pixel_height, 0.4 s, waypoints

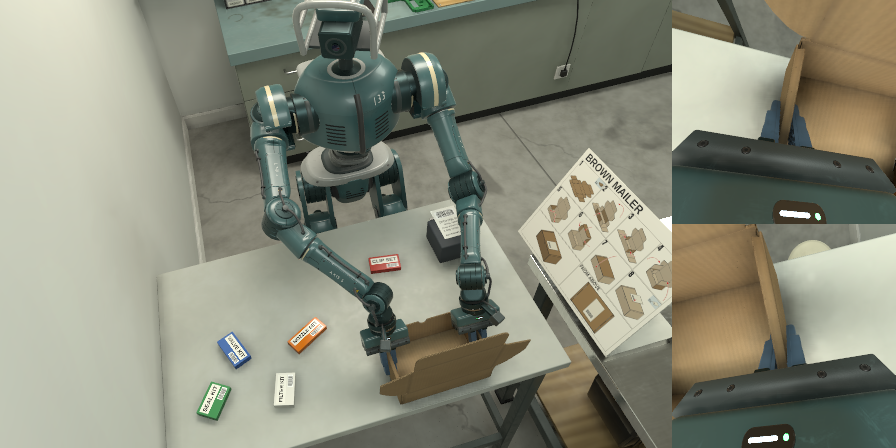R 42 1255 589, 12 90 -43, -96 -1 -28, 9. L 268 1246 629, 12 88 -45, -97 0 -26, 12. Base. Camera 1284, -6 76 65, 100 8 0

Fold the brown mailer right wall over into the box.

R389370013500498502496 L478349038506500502488 B500500500
